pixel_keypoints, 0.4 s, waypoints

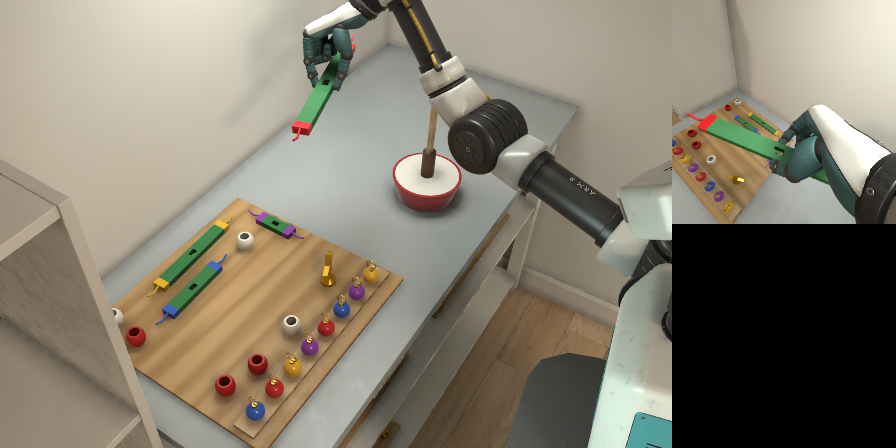R -25 -251 1201, -9 92 37, -96 -18 21, 16, tips 16 20 124, 16 57 126, 6 45 63, -11 43 55, -22 42 50. Base. Camera 1074, 0 -71 -70

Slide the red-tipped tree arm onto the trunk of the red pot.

R491178499491286501479284498t501519496i504480493m500500500r500500500l500500500 B500457382
